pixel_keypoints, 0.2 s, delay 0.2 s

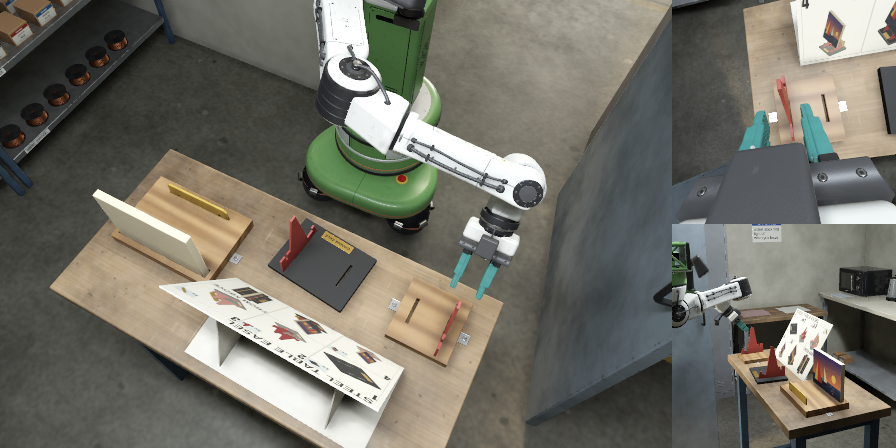R 250 116 991, -30 88 37, -88 -40 24, 39. Base. Camera 1090, -1 -50 -87

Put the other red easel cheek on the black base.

R646539517632626518610611514 B500500500
